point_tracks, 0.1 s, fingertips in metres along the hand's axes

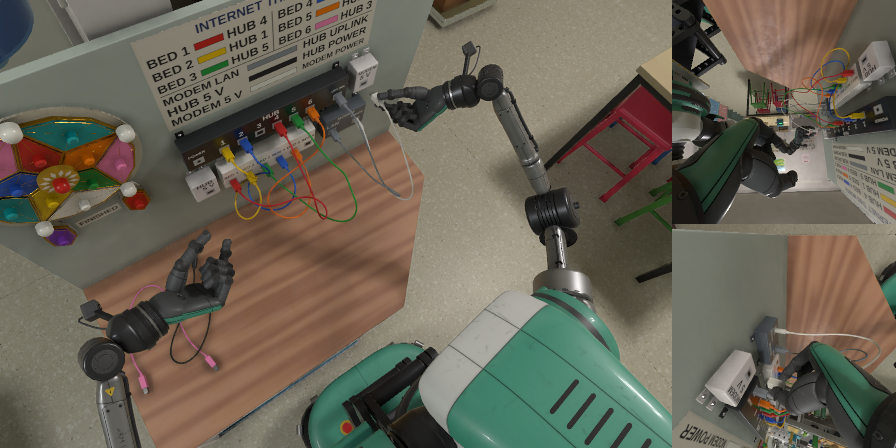R 100 -265 936, -99 -7 -7, -10 39 92, 1, tips 18 35 124, 16 57 126, 6 45 62, -10 43 55, -22 42 51. L -192 31 687, 42 -90 7, -51 -30 -81, 17, tips 15 -25 125, 16 -69 125, 6 -43 74, -10 -40 66, -21 -39 60. Base. Camera 1099, 9 -39 -92
0: (435.2, 105.6, 0.945)
1: (382.1, 97.5, 0.927)
2: (380.2, 103.7, 0.946)
3 thumb: (0.018, 0.035, 0.124)
4 index: (0.016, 0.057, 0.126)
5 middle: (0.006, 0.045, 0.062)
6 ring: (-0.010, 0.043, 0.055)
7 little: (-0.022, 0.042, 0.051)
10: (180.5, 311.6, 0.678)
11: (205.6, 239.2, 0.672)
12: (222.5, 245.3, 0.702)
13 thumb: (0.015, -0.025, 0.125)
14 index: (0.016, -0.069, 0.125)
15 middle: (0.006, -0.043, 0.074)
16 ring: (-0.010, -0.040, 0.066)
17 little: (-0.021, -0.039, 0.060)
base: (0.000, 0.000, 0.000)

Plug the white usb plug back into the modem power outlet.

0: (430.7, 101.0, 0.950)
1: (377.5, 92.8, 0.933)
2: (375.9, 98.6, 0.952)
3 thumb: (0.018, 0.047, 0.120)
4 index: (0.018, 0.043, 0.120)
5 middle: (0.006, 0.045, 0.063)
7 little: (-0.022, 0.041, 0.051)
10: (180.3, 311.6, 0.679)
11: (205.2, 239.1, 0.673)
12: (222.2, 245.3, 0.702)
13 thumb: (0.015, -0.024, 0.124)
14 index: (0.015, -0.069, 0.125)
15 middle: (0.006, -0.043, 0.073)
16 ring: (-0.010, -0.040, 0.065)
